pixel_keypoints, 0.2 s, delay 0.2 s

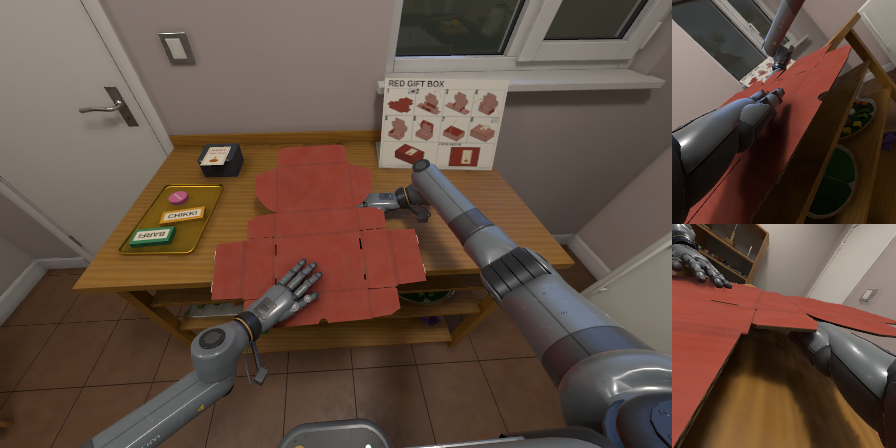R 78 2 781, -44 66 61, -89 -40 -21, 29, tips 59 103 74, 33 143 97, 6 153 101, -22 145 97. L -102 202 644, 24 23 94, -56 83 -6, 29, tips 58 -103 74, 33 -143 94, 6 -154 100, -22 -146 96. Base. Head -4 47. Camera 1405, 0 -68 -73

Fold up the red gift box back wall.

R543451515530498515514488510t503500500m500500500r500500500 L437608503452632483462611496t501500500i500500502m500503504r501506504 B500500500
